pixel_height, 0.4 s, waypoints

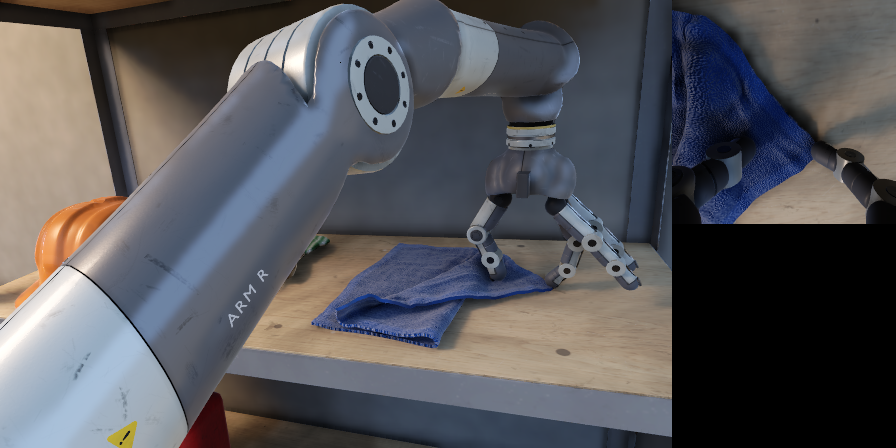R 250 274 631, 0 100 0, 88 0 -47, 51, tips 0 -38 176, 30 125 157, 0 36 178, -30 125 157. Camera 299, -2 28 96, 100 8 0

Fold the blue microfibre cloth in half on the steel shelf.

R516269023500500500464t500519500i500500500m500480500r500500500
